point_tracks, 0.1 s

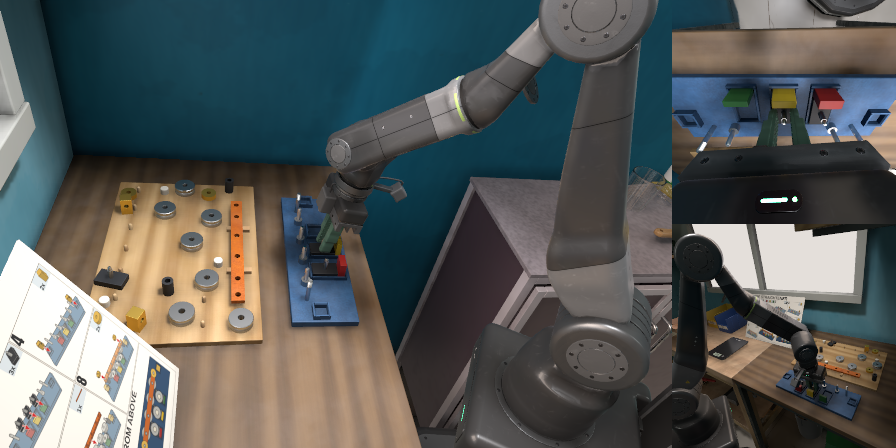R -21 33 910, -37 74 57, 23 66 -71, 16. Base. Camera 1509, 17 -75 -64
0: (348.2, 191.1, 0.841)
1: (321.9, 234.0, 0.922)
2: (326.0, 247.1, 0.897)
base: (0.000, 0.000, 0.000)

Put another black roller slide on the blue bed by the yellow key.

0: (348.3, 190.8, 0.841)
1: (321.7, 232.7, 0.924)
2: (326.5, 248.1, 0.895)
